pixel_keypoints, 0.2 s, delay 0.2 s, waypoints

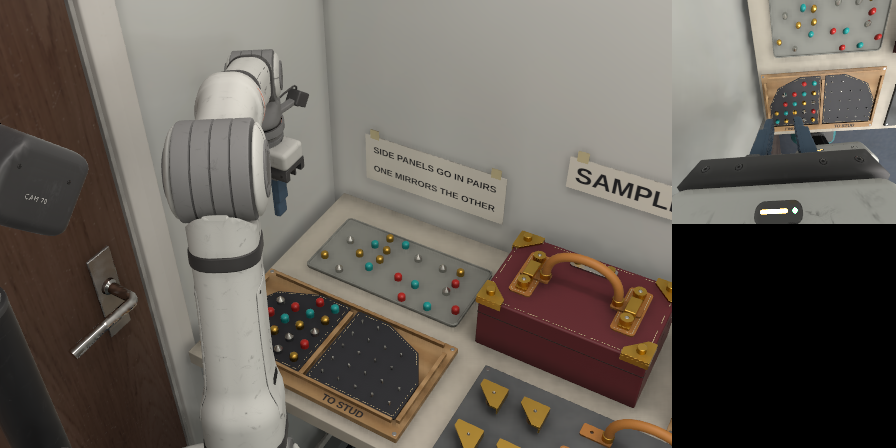R -102 -33 1302, 5 76 65, 85 31 -42, 28. Camera 1849, -5 -76 -65

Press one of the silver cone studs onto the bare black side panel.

R462379566458463561478474565
